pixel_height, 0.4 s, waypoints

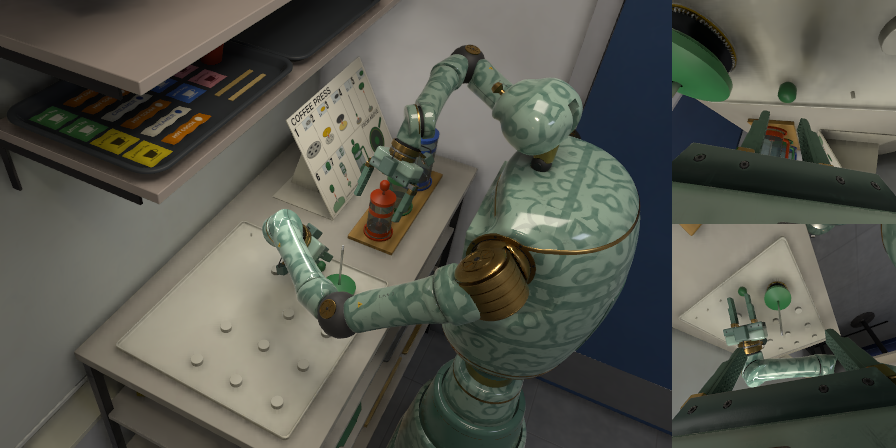R 153 883 1073, -36 87 -33, 69 1 -72, 110. L 34 1097 1124, 46 77 44, -68 -1 73, 40. Base. Camera 1165, 4 66 75, 100 -6 0

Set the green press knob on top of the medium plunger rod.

R377203282 L320263026500500500500 B500500500
